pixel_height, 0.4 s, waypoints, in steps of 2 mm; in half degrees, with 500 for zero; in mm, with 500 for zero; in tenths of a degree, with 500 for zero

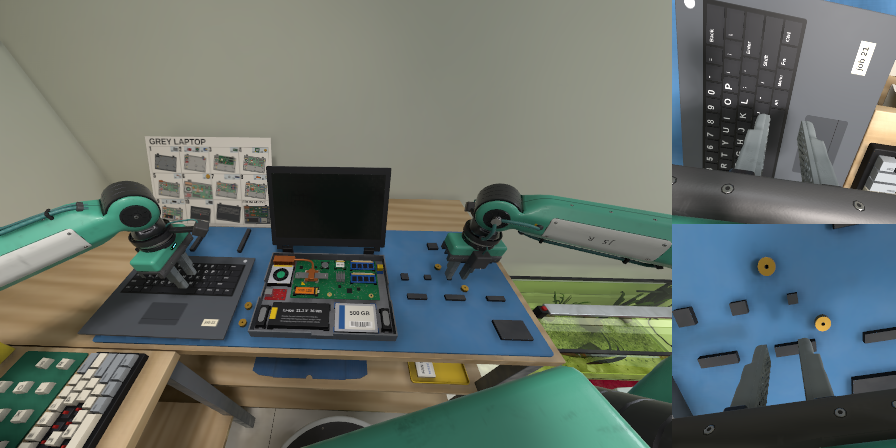R 302 465 339, -1 100 0, 100 1 -3, 26. L -354 444 314, 1 100 0, -4 0 -100, 26. Base. Camera 1341, 0 66 75, 100 0 0

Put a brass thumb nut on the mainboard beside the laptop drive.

R470280423500500499500 L185276448 B500500500
